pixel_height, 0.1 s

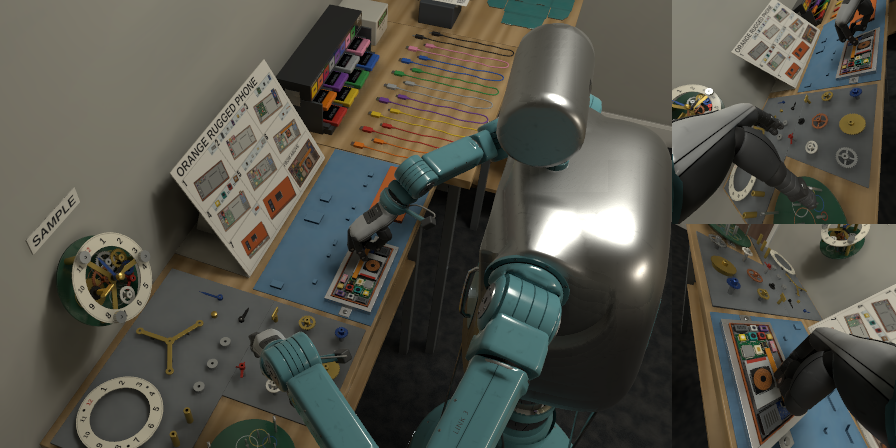R 55 1213 1030, 0 100 0, -96 0 -26, 0, tips 21 44 80, 17 52 125, 6 43 75. L -111 1103 668, 0 100 0, 50 0 -87, 96, tips 15 12 123, 21 -106 124, 4 -106 125. Base. Camera 1253, -1 73 68, 100 1 0

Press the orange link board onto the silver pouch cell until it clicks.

R362254037500500500500t500500500i501497499m500500500 L277373150 B500500500
